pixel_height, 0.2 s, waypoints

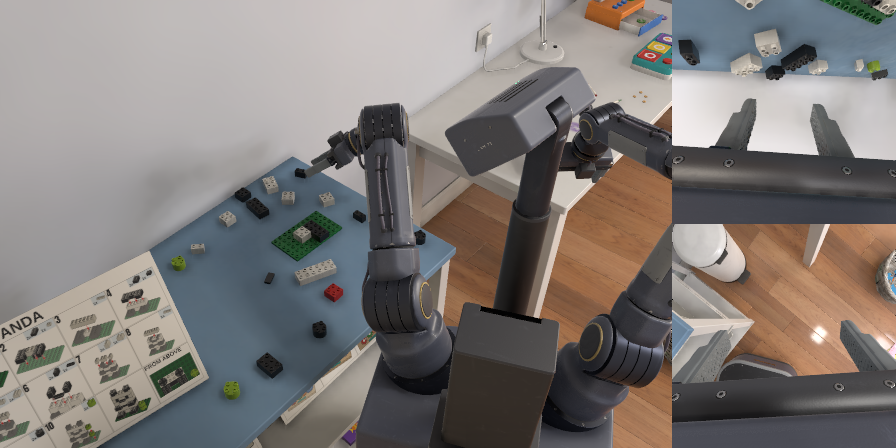R 491 974 1181, -2 92 39, 100 1 2, 110. L -92 1067 1363, -82 56 4, -22 -25 -94, 54. Base. Camera 1193, -2 68 73, 100 3 0

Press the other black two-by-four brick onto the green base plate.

R568177219 L299172112511478479504 B500500499
